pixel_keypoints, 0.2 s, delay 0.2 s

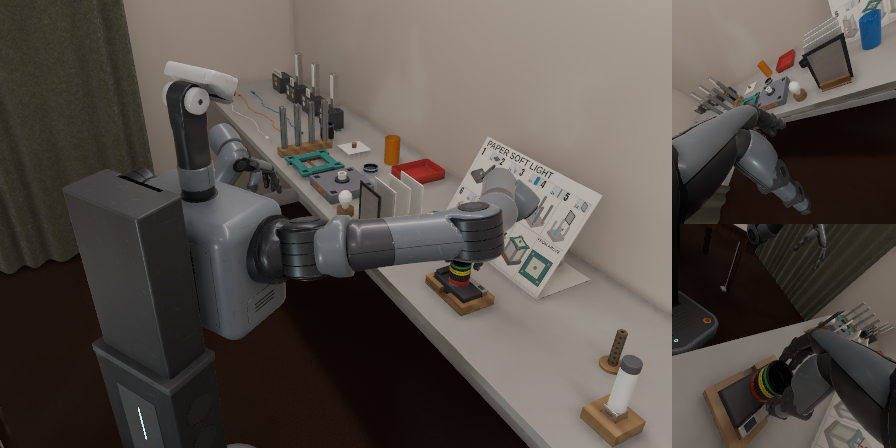R 316 90 1412, 1 85 53, -81 -30 50, 55, tips 17 11 123, 27 83 124, 6 82 124, -13 40 66. L -202 -77 1568, 0 86 51, -55 43 -72, 96, tips 17 13 122, 29 -106 123, 6 -107 125, -18 -107 121. Base. Camera 902, 0 -86 -51

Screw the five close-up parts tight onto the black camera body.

R631492500639549519610557479t500499500i500499500m500500500r500500500 L423397500412470500439445500 B500500500
